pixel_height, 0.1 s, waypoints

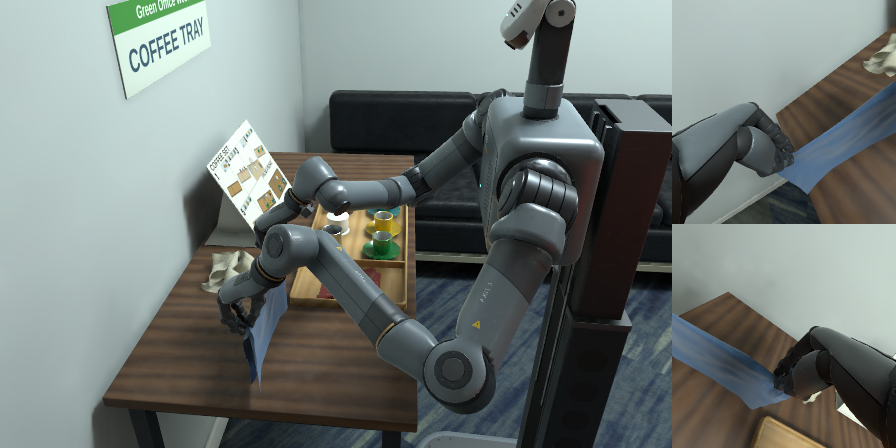R -158 678 1067, 0 100 -5, -99 0 14, 0, tips 17 38 124, 24 51 125, 6 51 125, -13 48 121. L -189 679 835, 1 100 5, 99 0 -13, 0, tips 16 -38 123, 24 -52 125, 6 -51 124, -13 -48 121. Base. Camera 868, -1 49 87, 100 2 0

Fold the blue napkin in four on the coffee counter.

R286255189500499500500t502511496i499493497m500497498r500500500 L262321188500499499500t501489496i499508497m500502499r500500500 B500500501
